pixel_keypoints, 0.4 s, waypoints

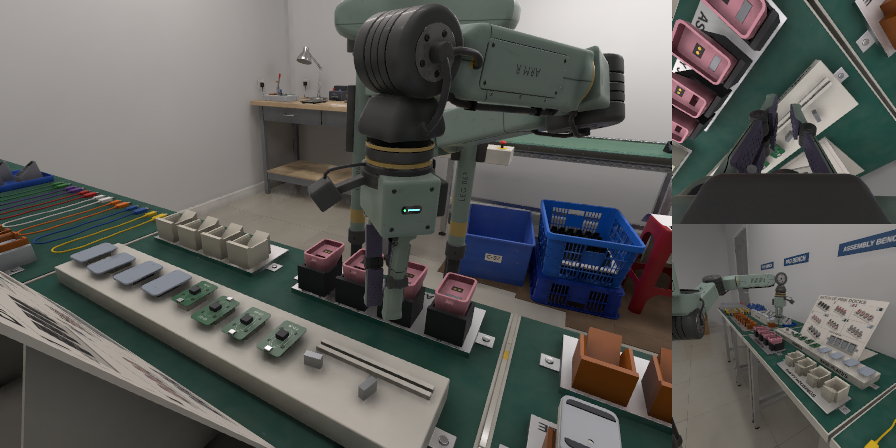R 58 81 409, 0 91 40, 18 40 -90, 16. Base. Camera 309, 1 -92 -39

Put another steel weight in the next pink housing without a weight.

R540509345521663357548692365 B500500500
